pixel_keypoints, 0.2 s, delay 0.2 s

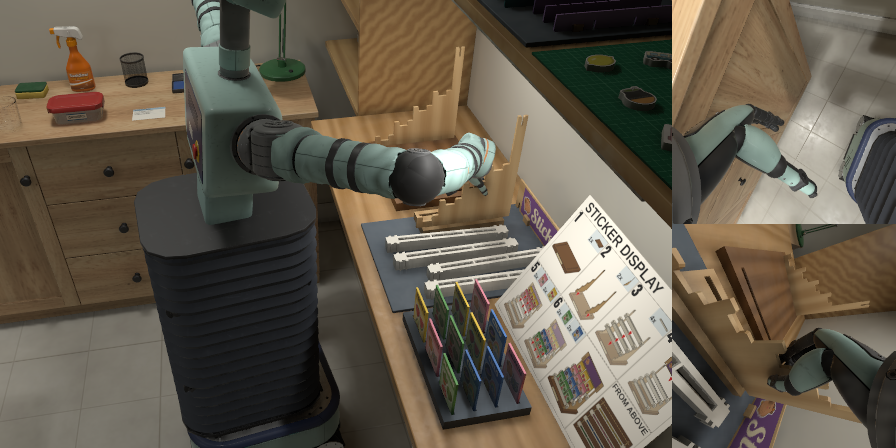R 334 -83 1501, 49 62 61, -19 -61 77, 13, tips 13 26 105, 18 52 105, 4 52 105. L -315 -188 2013, -6 100 6, -10 5 -99, 81, tips 13 10 103, 18 -89 104, 3 -90 105. Base. Camera 1844, -1 -79 -62

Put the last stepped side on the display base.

R624391500645449503642441497t500507500i500496500m499495500 L399349500 B500500500
